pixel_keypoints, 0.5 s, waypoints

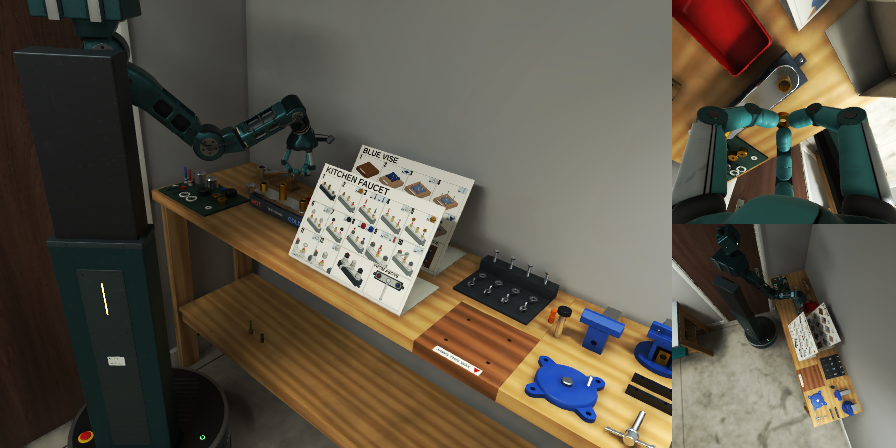R -114 -162 1646, -6 89 45, -38 40 -83, 13, tips 0 -16 136, 13 7 137, -12 7 137. Base. Camera 791, 5 -89 -45

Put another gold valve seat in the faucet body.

R466404520466452516463456523t500503498i493496495m507496495 B500500500
